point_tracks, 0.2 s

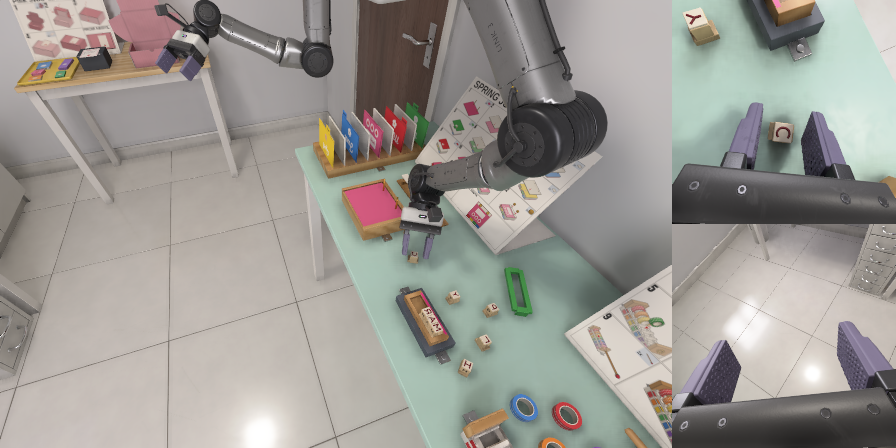R -447 -431 891, -46 88 -13, -84 -39 39, 94. L 193 67 780, -16 99 6, -97 -17 17, 40. Base. Camera 1431, -1 -68 -73
0: (196.6, 33.4, 0.907)
1: (187.6, 72.1, 0.869)
2: (161.3, 63.9, 0.914)
10: (423.1, 201.8, 0.773)
11: (402.0, 248.3, 0.785)
12: (426.9, 252.8, 0.775)
base: (0.000, 0.000, 0.000)

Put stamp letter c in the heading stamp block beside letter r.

0: (196.6, 33.4, 0.907)
1: (187.6, 72.1, 0.869)
2: (161.2, 63.9, 0.913)
10: (422.9, 201.7, 0.774)
11: (403.1, 248.5, 0.785)
12: (425.5, 252.5, 0.776)
